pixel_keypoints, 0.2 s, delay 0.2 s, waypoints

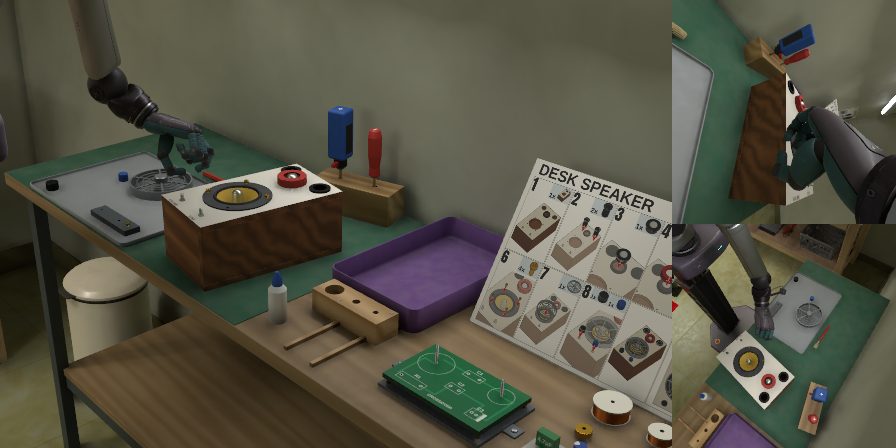R -283 -95 1784, 24 97 0, 96 -24 15, 8, tips 17 31 107, 18 63 108, 6 44 74, -10 40 66, -22 39 60. Base. Camera 821, 1 -90 -43

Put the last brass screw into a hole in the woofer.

R337345504333436508350434504t500500500i500500500m500500500r500500499l501501499 B500500500
